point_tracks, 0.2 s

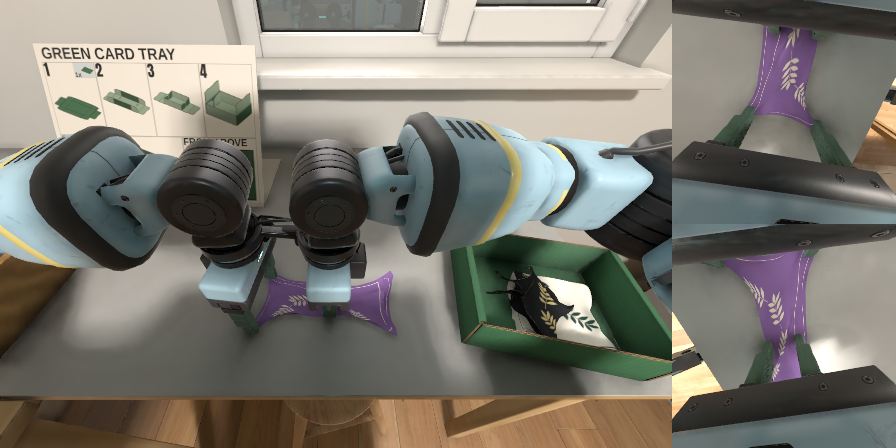R -9 113 388, -1 70 72, -1 -72 70, 30. L -115 112 389, 2 70 71, -12 71 -69, 79. Base. Head 0 46. Camera 1149, 0 -70 -71
0: (327.9, 247.4, 0.302)
1: (328.7, 312.9, 0.370)
2: (328.9, 282.6, 0.405)
10: (236.9, 246.5, 0.303)
11: (248.3, 328.8, 0.354)
12: (269.5, 269.1, 0.423)
base: (0.000, 0.000, 0.000)
head: (-0.001, 0.799)

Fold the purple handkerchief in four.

0: (328.6, 254.6, 0.314)
1: (329.1, 317.7, 0.381)
2: (329.4, 286.6, 0.418)
10: (239.4, 253.0, 0.316)
11: (249.2, 332.8, 0.365)
12: (269.8, 274.5, 0.435)
